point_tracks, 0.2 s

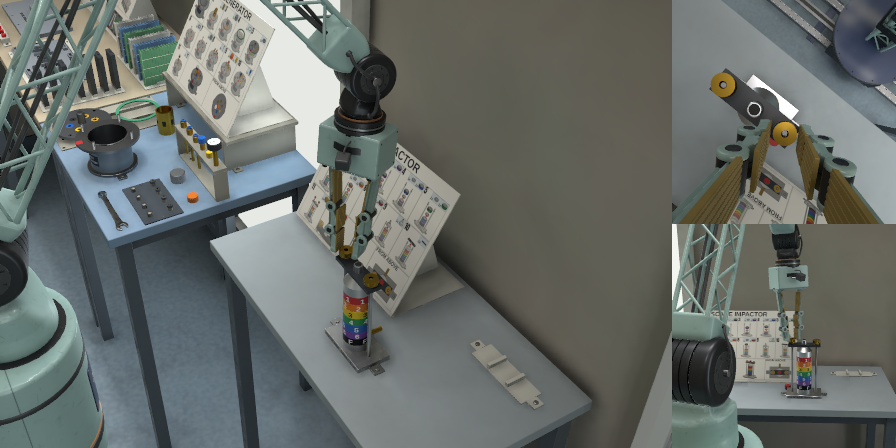R 23 33 1534, -7 85 52, -87 -30 38, 32. Camera 2047, 0 -79 -61
0: (352.6, 184.4, 1.472)
1: (359.4, 244.7, 1.524)
2: (335.1, 236.1, 1.544)

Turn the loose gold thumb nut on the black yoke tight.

0: (347.8, 188.0, 1.461)
1: (358.7, 245.2, 1.523)
2: (333.2, 238.1, 1.539)
